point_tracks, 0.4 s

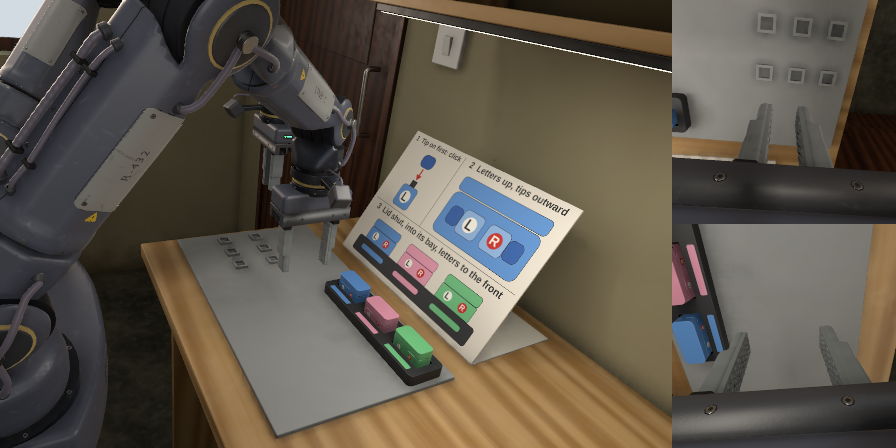R -48 54 781, -13 89 44, -86 12 -49, 60. L -125 -83 975, -14 89 43, -48 -44 76, 20. Base. Camera 531, 13 -89 -43
0: (312.2, 186.6, 0.728)
1: (326.2, 254.1, 0.800)
2: (280.3, 261.9, 0.761)
10: (275.6, 119.3, 0.923)
11: (266.4, 176.4, 0.990)
12: (274.3, 184.0, 0.959)
base: (0.000, 0.000, 0.000)

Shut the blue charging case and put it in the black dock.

0: (306.9, 188.4, 0.721)
1: (321.0, 256.7, 0.793)
2: (274.4, 264.3, 0.753)
10: (275.8, 119.5, 0.924)
11: (266.6, 176.5, 0.990)
12: (274.5, 184.1, 0.960)
